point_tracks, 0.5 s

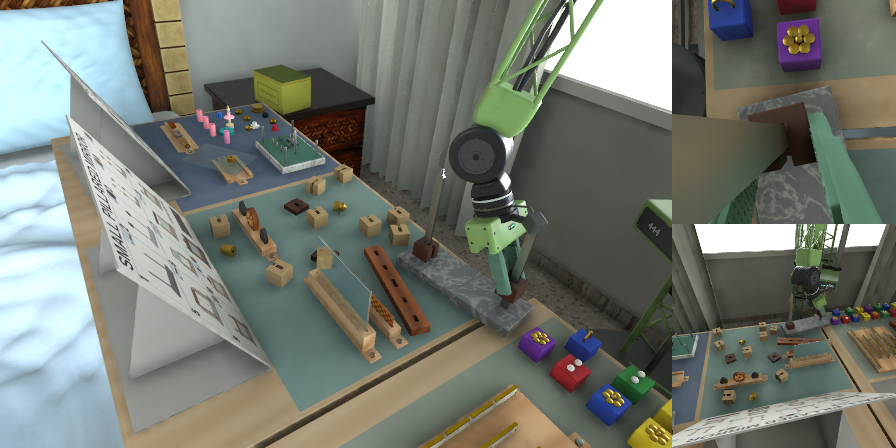R 300 109 747, 29 93 23, -75 37 -55, 34. Base. Camera 585, 4 -81 -59
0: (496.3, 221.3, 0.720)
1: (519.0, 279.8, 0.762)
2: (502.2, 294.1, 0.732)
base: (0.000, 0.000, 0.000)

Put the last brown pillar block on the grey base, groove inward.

0: (491.7, 236.5, 0.739)
1: (508.7, 297.2, 0.771)
2: (502.5, 302.6, 0.760)
